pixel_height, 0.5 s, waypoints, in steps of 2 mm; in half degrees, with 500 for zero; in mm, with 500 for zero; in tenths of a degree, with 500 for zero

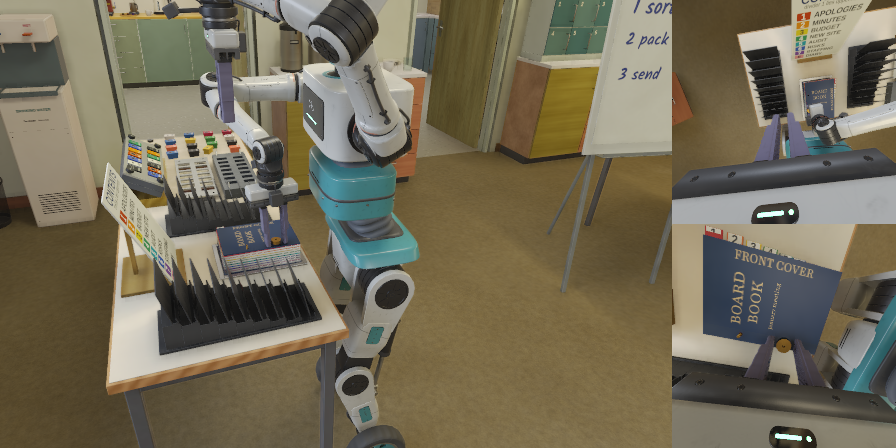R -147 659 1090, 4 100 1, 91 -4 41, 36. L -214 273 939, 0 100 -1, -35 0 94, 14. Base. Camera 1540, 1 49 87, 100 -3 0

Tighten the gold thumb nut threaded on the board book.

R275238440500512500464 L227114633500500500500 B500500500
